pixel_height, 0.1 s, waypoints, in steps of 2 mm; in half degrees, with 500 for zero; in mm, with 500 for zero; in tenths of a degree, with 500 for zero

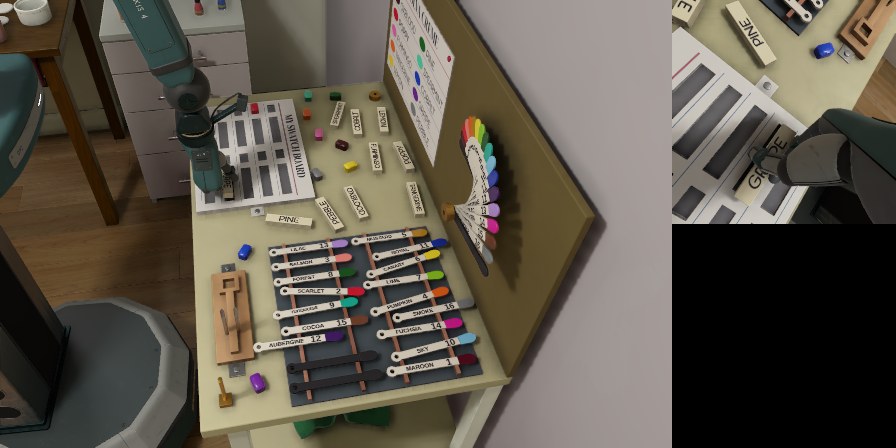R -222 805 836, -6 80 60, 8 60 -79, 0, tips 50 50 117, 20 44 120, 5 40 64. Base. Camera 1633, 1 75 67, 100 -2 0

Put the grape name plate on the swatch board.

R216178413500502500500t494502501i500500500m500500500
